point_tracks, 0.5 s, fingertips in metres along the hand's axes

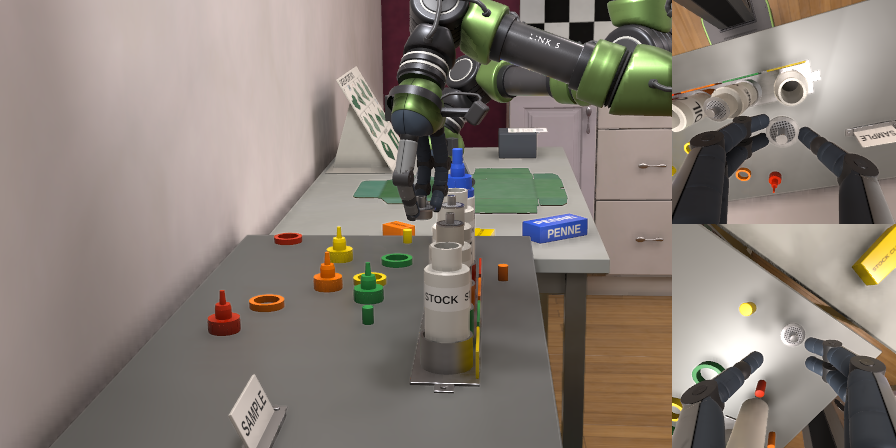R 194 -30 1852, 5 97 24, 87 -16 46, 45, tips 0 -32 146, 12 31 147, -12 31 147. L 104 -27 1254, 4 97 25, -45 24 -86, 30, tips 0 24 145, 12 -24 147, -12 -23 146. Base. Camera 483, -3 -97 -23
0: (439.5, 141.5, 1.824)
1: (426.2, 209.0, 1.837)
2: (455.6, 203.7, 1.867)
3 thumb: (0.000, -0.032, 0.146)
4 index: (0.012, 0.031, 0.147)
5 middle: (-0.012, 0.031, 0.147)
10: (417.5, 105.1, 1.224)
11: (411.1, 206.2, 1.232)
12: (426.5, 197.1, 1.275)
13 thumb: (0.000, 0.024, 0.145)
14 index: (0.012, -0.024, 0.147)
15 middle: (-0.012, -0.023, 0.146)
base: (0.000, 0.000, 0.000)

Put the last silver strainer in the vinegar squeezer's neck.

0: (443.9, 150.5, 1.838)
1: (430.3, 217.3, 1.853)
2: (460.1, 212.0, 1.881)
10: (439.3, 114.3, 1.206)
11: (435.9, 215.4, 1.220)
12: (444.2, 208.5, 1.252)
13 thumb: (0.000, 0.021, 0.145)
14 index: (0.012, -0.021, 0.146)
15 middle: (-0.012, -0.021, 0.146)
